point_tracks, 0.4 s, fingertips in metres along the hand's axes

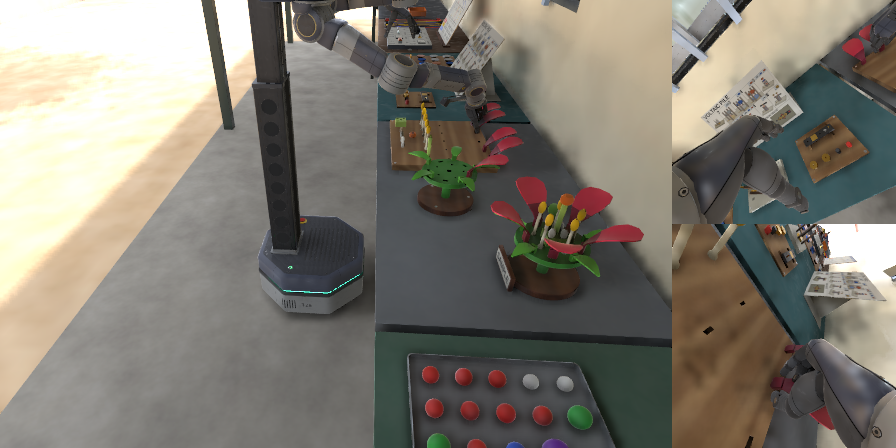R 520 -358 1575, 38 77 51, 8 -58 81, 15, tips 15 26 124, 15 68 126, 7 43 74, -10 40 66, -21 40 60. L 273 -808 1817, 1 81 58, -100 -4 7, 96, tips 15 12 123, 21 -106 124, 4 -106 125, -13 -107 122, -28 -104 102. Base. Camera 1519, -2 -81 -58
0: (468.0, 96.8, 1.514)
1: (476.0, 128.5, 1.561)
2: (474.3, 124.8, 1.590)
3 thumb: (0.015, 0.026, 0.124)
4 index: (0.015, 0.068, 0.126)
5 middle: (0.007, 0.043, 0.074)
6 ring: (-0.010, 0.040, 0.066)
7 little: (-0.021, 0.040, 0.060)
10: (401.1, 2.9, 1.747)
11: (385.1, 34.0, 1.821)
12: (412.4, 34.3, 1.813)
13 thumb: (0.015, 0.012, 0.123)
14 index: (0.021, -0.106, 0.124)
15 middle: (0.004, -0.106, 0.125)
16 ring: (-0.013, -0.107, 0.122)
17 little: (-0.028, -0.104, 0.102)
base: (0.000, 0.000, 0.000)

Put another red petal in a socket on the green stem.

0: (467.8, 97.1, 1.515)
1: (475.5, 128.2, 1.567)
2: (474.3, 125.6, 1.586)
3 thumb: (0.015, 0.032, 0.124)
4 index: (0.016, 0.058, 0.126)
5 middle: (0.007, 0.044, 0.074)
10: (401.1, 2.9, 1.747)
11: (385.2, 34.0, 1.821)
12: (412.5, 34.3, 1.813)
